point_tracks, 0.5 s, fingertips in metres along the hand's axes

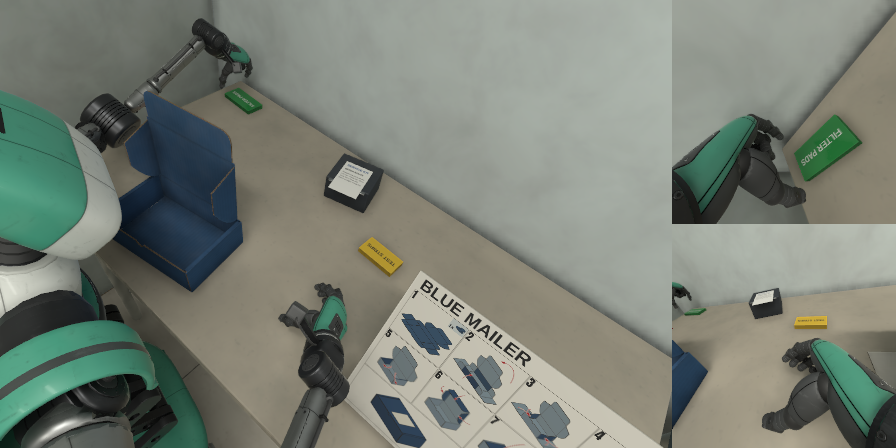R -65 158 788, -60 -3 80, 71 -48 51, 80, tips 15 -1 124, 21 94 125, 4 94 125, -13 95 122, -28 94 107. L -314 -451 1237, -35 39 85, -68 51 -52, 54, tips 15 -1 125, 15 -94 125, 6 -44 74, -10 -40 66, -22 -39 59. Base. Camera 775, 13 -63 -76
0: (338.8, 315.7, 0.692)
1: (282.6, 318.1, 0.763)
2: (320.6, 288.4, 0.814)
3 thumb: (0.015, -0.001, 0.124)
4 index: (0.021, 0.094, 0.125)
5 middle: (0.004, 0.094, 0.125)
6 ring: (-0.013, 0.095, 0.122)
7 little: (-0.028, 0.094, 0.107)
10: (239.6, 48.2, 1.135)
11: (224.1, 81.7, 1.218)
12: (243.4, 74.0, 1.256)
13 thumb: (0.015, -0.001, 0.125)
14 index: (0.015, -0.094, 0.125)
15 middle: (0.006, -0.044, 0.074)
16 ring: (-0.010, -0.040, 0.066)
17 little: (-0.022, -0.039, 0.059)
base: (0.000, 0.000, 0.000)

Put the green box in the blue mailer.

0: (338.9, 315.7, 0.692)
1: (282.7, 318.0, 0.763)
2: (320.6, 288.5, 0.814)
4 index: (0.021, 0.095, 0.125)
5 middle: (0.004, 0.093, 0.126)
6 ring: (-0.013, 0.095, 0.121)
7 little: (-0.028, 0.096, 0.107)
10: (248.3, 66.2, 1.171)
11: (233.7, 97.1, 1.256)
12: (250.2, 90.0, 1.290)
13 thumb: (0.015, -0.006, 0.124)
14 index: (0.015, -0.088, 0.125)
16 ring: (-0.010, -0.041, 0.066)
17 little: (-0.021, -0.039, 0.059)
